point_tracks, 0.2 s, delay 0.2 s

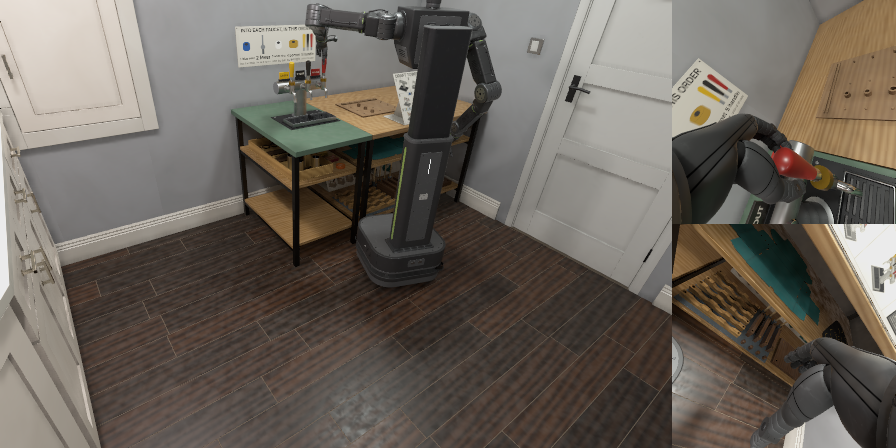R 641 -415 2264, 15 84 53, -41 -43 80, 81, tips 13 -10 103, 18 89 104, 3 90 105, -11 90 102, -24 88 86. L -69 -915 2193, -6 85 52, -5 52 -85, 37, tips 13 -14 105, 20 -64 106, 6 -64 105, -8 -34 55, -18 -32 50. Base. Camera 1515, 5 -84 -55
0: (445.1, 131.9, 2.201)
1: (450.7, 154.2, 2.223)
2: (439.7, 149.3, 2.304)
3: (0.013, -0.010, 0.103)
4: (0.018, 0.089, 0.104)
5: (0.003, 0.090, 0.105)
6: (-0.011, 0.090, 0.102)
7: (-0.024, 0.088, 0.086)
10: (323.7, 37.3, 2.130)
11: (322.5, 61.6, 2.168)
12: (323.2, 59.9, 2.217)
13: (0.013, -0.014, 0.105)
14: (0.020, -0.064, 0.106)
15: (0.006, -0.064, 0.105)
16: (-0.008, -0.034, 0.055)
17: (-0.018, -0.032, 0.050)
base: (0.000, 0.000, 0.000)

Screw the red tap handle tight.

10: (323.8, 36.7, 2.128)
11: (326.9, 61.0, 2.178)
12: (319.4, 59.2, 2.209)
16: (-0.009, -0.034, 0.055)
17: (-0.017, -0.032, 0.049)
